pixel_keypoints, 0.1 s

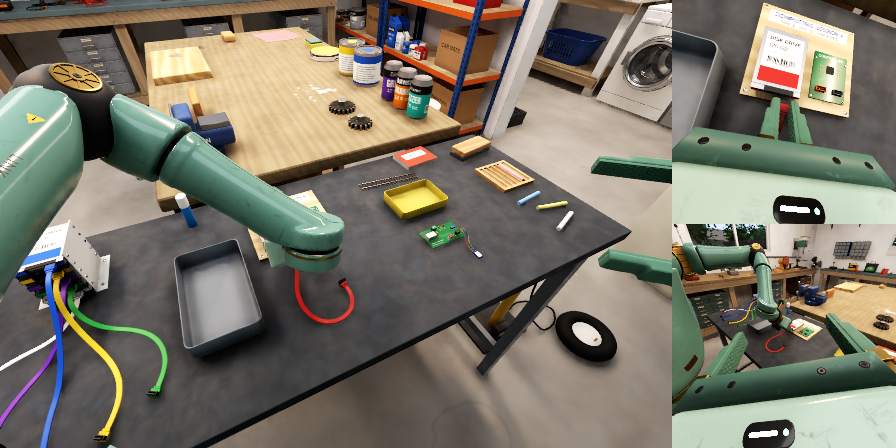R 280 -15 312, -93 -20 31, 33 -81 48, 110. L -88 44 611, -28 11 95, 90 -32 30, 13. Camera 490, 0 -72 -69

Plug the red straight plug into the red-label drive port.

R897513501 L465527500460529497450535503
